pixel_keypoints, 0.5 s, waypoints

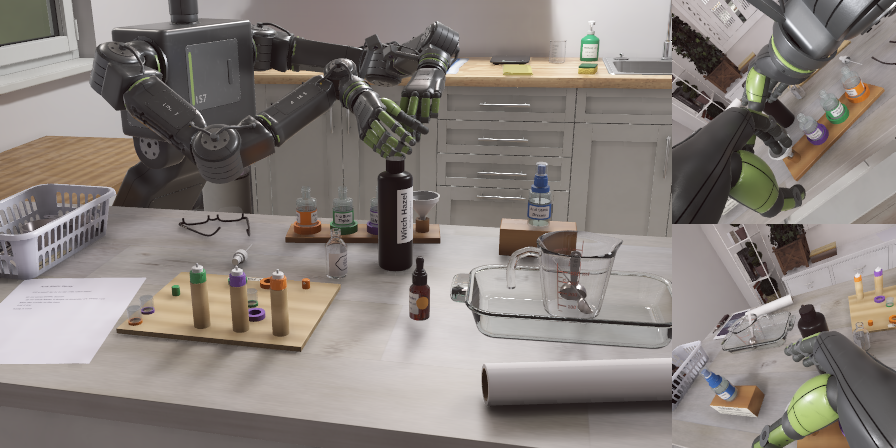R 147 -162 1453, 83 54 -10, -32 32 -89, 96, tips 15 -11 123, 21 106 124, 4 106 125, -13 106 122, -28 103 103. L 153 -177 1569, -5 99 13, 37 -10 92, 45, tips 15 -16 124, 24 -77 125, 6 -77 125, -10 -41 66, -21 -39 60. Base. Camera 512, -3 -95 -32

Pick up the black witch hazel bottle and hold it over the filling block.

R524317500t500496499i500500500m500500500r500500500l500502500 L578276499580367501569367497t500499500i500500500m500498500r500500500l500501500 B513528438
